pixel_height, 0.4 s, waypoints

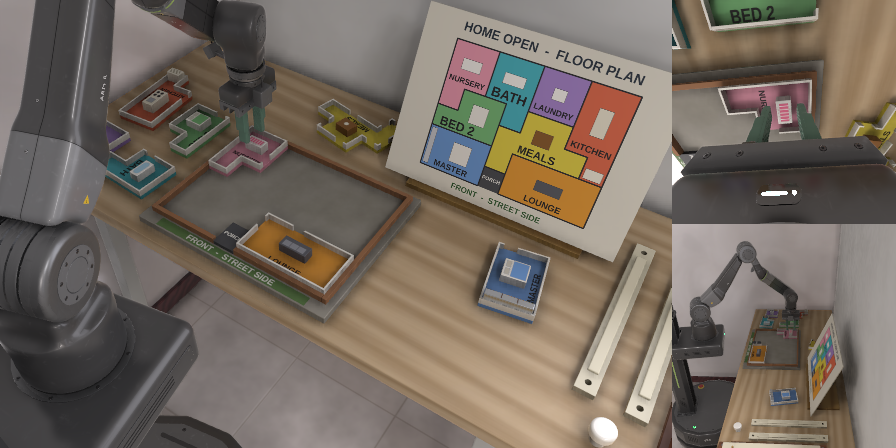R -151 776 1001, 0 100 0, 55 0 83, 35. Base. Camera 842, 1 72 69, 100 -2 0

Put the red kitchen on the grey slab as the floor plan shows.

R217108079502497503532 B500500500
